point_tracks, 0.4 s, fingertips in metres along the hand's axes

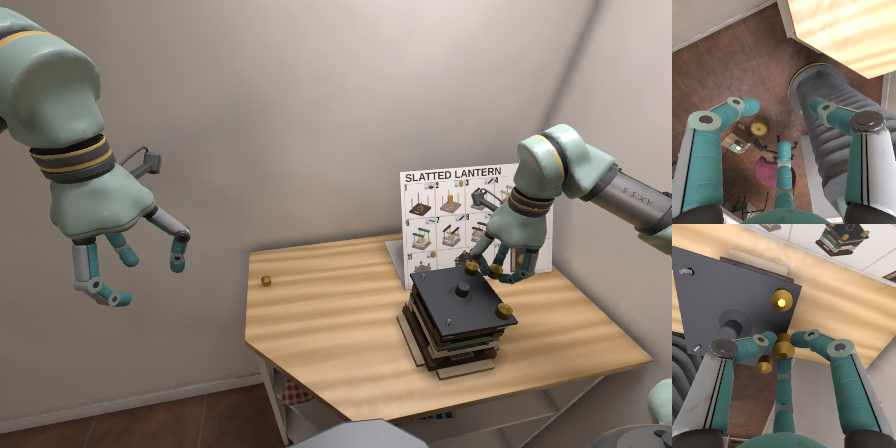R 313 90 576, 0 79 62, 100 4 -5, 19, tips 0 -18 146, 15 8 146, -15 9 146. L -257 63 391, 0 79 61, 93 -22 29, 63, tips 0 40 147, 35 -20 147, -35 -20 147. Base. Camera 604, 0 -79 -61
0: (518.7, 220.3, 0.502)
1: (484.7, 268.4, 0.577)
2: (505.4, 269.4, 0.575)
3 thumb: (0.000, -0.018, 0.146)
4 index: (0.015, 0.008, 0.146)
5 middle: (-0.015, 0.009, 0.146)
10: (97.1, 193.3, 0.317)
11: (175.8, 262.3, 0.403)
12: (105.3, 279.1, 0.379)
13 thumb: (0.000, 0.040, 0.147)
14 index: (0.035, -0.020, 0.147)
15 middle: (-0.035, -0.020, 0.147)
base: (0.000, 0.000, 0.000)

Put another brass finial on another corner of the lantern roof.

0: (476.8, 210.9, 0.506)
1: (454.8, 263.3, 0.573)
2: (463.0, 258.4, 0.584)
3 thumb: (0.000, -0.011, 0.143)
4 index: (0.008, 0.003, 0.142)
5 middle: (-0.007, 0.005, 0.142)
10: (96.8, 193.4, 0.317)
11: (175.7, 262.3, 0.403)
12: (105.0, 279.2, 0.378)
13 thumb: (0.000, 0.041, 0.147)
